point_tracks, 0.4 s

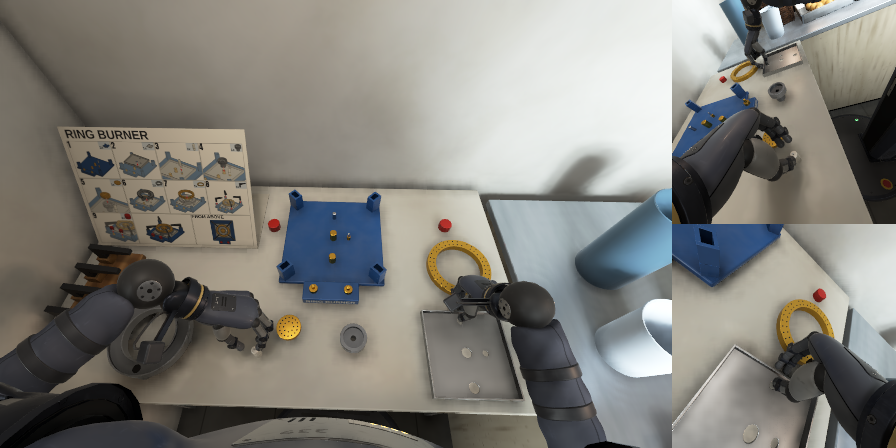R 282 196 666, -1 73 68, 3 -68 73, 11, tips 15 33 124, 24 60 125, 6 59 124, -10 40 66, -21 39 60. L -167 230 566, 5 77 63, -97 18 -13, 20, tips 15 -30 124, 23 -64 125, 6 -65 125, -10 -40 66, -22 -39 60. Base. Head 6 54. Camera 673, 0 -58 -81
0: (477.2, 277.8, 0.584)
1: (461.4, 316.1, 0.655)
2: (457.5, 303.6, 0.677)
3: (0.015, 0.033, 0.124)
4: (0.024, 0.060, 0.125)
5: (0.006, 0.059, 0.124)
6: (-0.010, 0.040, 0.066)
7: (-0.021, 0.039, 0.060)
10: (230.7, 305.4, 0.490)
11: (237.5, 344.9, 0.564)
12: (258.6, 340.0, 0.569)
13: (0.015, -0.030, 0.124)
14: (0.023, -0.064, 0.125)
15: (0.006, -0.065, 0.125)
16: (-0.010, -0.040, 0.066)
17: (-0.022, -0.039, 0.060)
base: (0.000, 0.000, 0.000)
head: (0.099, 0.950)

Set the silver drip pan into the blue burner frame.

0: (476.9, 277.9, 0.586)
1: (460.5, 314.1, 0.660)
2: (458.0, 306.2, 0.674)
3: (0.015, 0.041, 0.124)
4: (0.024, 0.050, 0.126)
5: (0.006, 0.052, 0.126)
6: (-0.010, 0.041, 0.066)
7: (-0.021, 0.039, 0.059)
10: (230.9, 305.3, 0.490)
11: (237.6, 344.9, 0.564)
12: (258.8, 340.0, 0.569)
13: (0.015, -0.029, 0.124)
14: (0.023, -0.065, 0.125)
17: (-0.021, -0.039, 0.059)
head: (0.098, 0.950)
